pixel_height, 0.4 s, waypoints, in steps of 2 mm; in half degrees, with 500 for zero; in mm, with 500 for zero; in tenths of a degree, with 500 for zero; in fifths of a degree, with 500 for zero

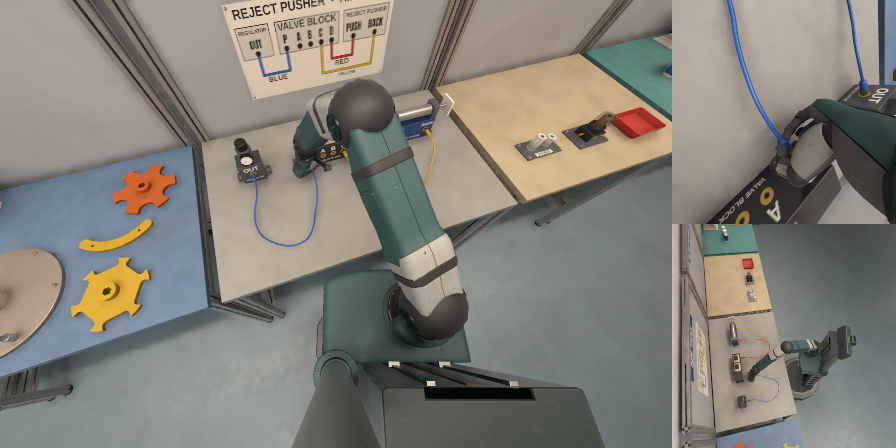R -89 730 592, 37 74 56, -79 57 -23, 2, tips 19 35 106, 19 59 108, 7 45 62. Base. Head 0 64. Camera 1628, 0 90 44, 100 0 0

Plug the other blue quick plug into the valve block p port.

R311166448500500500498t500506497i501493496m500500501 B501500500
